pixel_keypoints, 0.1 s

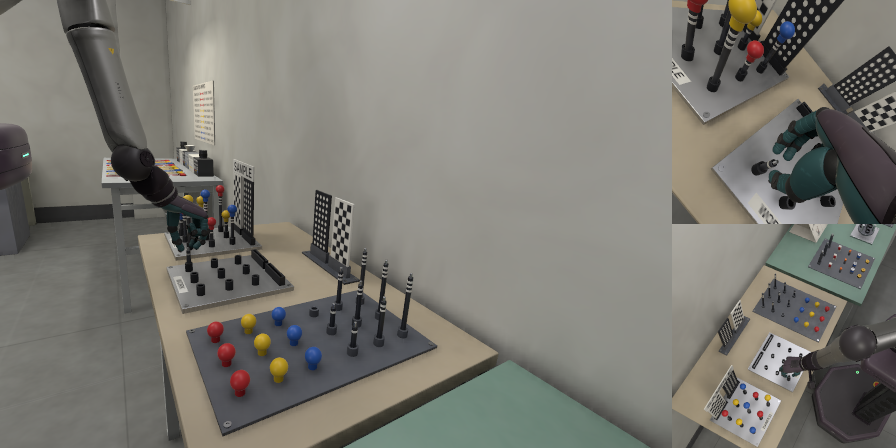R -364 51 834, -7 96 27, 61 -17 78, 19, tips 15 30 125, 24 63 126, 6 64 125, -10 40 66, -22 39 59. Base. Camera 1208, 8 -96 -27

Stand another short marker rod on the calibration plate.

R363448463356525461373520468t500499500i500501500m500500500l500500500 B500500500
